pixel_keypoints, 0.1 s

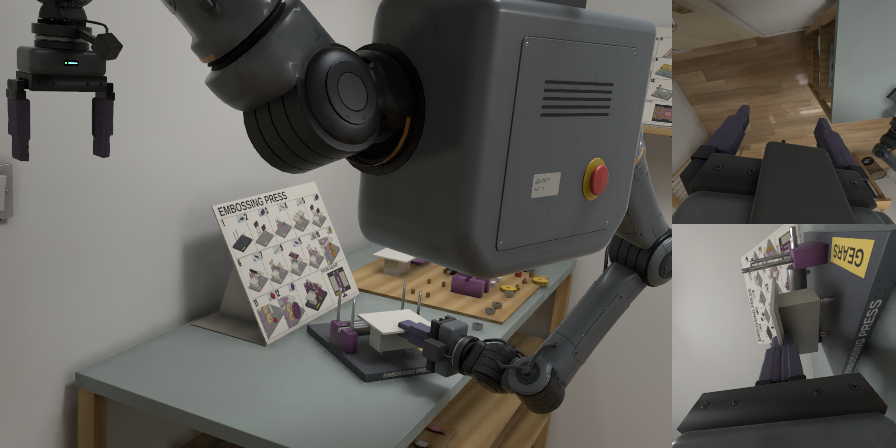R 134 198 1473, -68 -23 70, -8 97 23, 5. L -344 -95 983, -8 97 23, 73 -10 67, 94. Base. Camera 1459, 8 -97 -23

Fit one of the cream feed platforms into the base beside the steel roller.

R618688502569649503568663502 L227241500 B500500500
